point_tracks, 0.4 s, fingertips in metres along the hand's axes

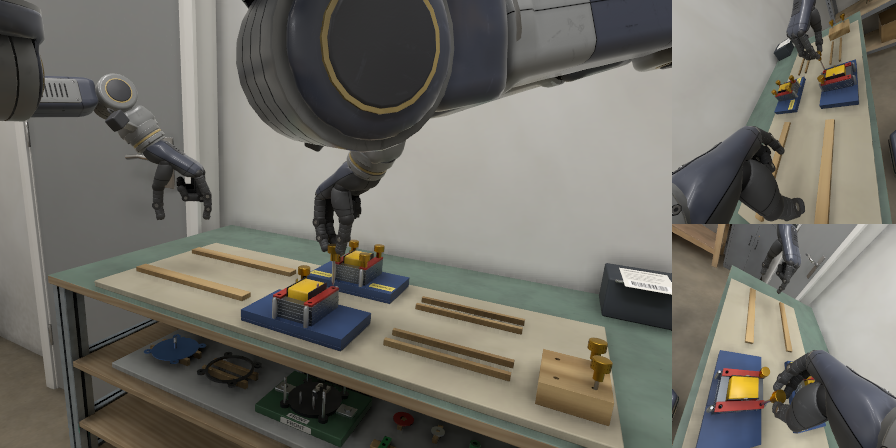R -2 32 693, -3 97 22, -53 -20 82, 10, tips 14 32 124, 25 58 125, 5 57 125, -10 43 56, -22 42 51. L -291 -22 839, -4 97 23, -98 1 -21, 46, tips 15 -5 125, 15 -88 126, 7 -43 74, -10 -40 66, -22 -39 60. Base. Camera 329, 4 -97 -23
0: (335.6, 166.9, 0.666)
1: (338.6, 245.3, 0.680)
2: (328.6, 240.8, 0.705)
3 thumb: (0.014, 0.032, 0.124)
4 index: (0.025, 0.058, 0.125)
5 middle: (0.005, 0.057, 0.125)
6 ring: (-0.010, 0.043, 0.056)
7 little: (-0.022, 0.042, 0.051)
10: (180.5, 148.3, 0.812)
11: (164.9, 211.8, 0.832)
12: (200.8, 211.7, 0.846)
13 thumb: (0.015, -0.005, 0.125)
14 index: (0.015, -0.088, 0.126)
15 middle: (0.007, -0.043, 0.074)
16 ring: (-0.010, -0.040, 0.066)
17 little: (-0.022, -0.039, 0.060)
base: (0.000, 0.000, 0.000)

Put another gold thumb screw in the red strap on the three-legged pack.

0: (335.4, 173.8, 0.670)
1: (336.4, 251.0, 0.687)
2: (329.8, 247.9, 0.704)
3 thumb: (0.018, 0.054, 0.116)
4 index: (0.022, 0.045, 0.120)
5 middle: (0.005, 0.047, 0.120)
6 ring: (-0.011, 0.043, 0.056)
7 little: (-0.021, 0.042, 0.051)
10: (180.6, 148.3, 0.812)
11: (165.0, 211.8, 0.832)
12: (200.8, 211.7, 0.846)
17 little: (-0.021, -0.039, 0.060)
